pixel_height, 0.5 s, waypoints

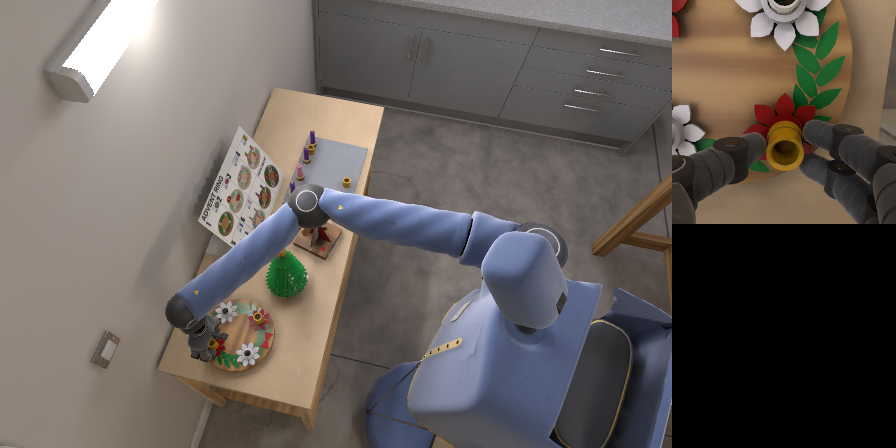R -392 1502 390, -1 100 1, -29 0 -96, 29, tips 0 -26 176, 15 25 178, -15 25 178. Base. Camera 1576, 1 87 49, 100 -1 0

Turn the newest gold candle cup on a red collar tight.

R209342075501377499499t500500500i500499500m500500500 B500500500
